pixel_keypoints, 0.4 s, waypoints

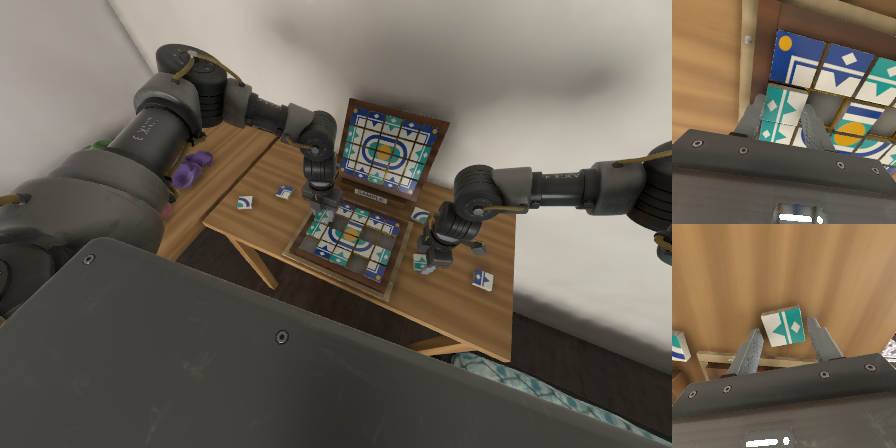R 256 104 650, 0 54 84, -10 84 -53, 58. L -39 -31 720, 0 53 84, 91 36 -22, 47. Base. Camera 1411, 0 -53 -84

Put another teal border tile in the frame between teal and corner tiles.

R601525511584539502587568516 L485449508498491505477480509
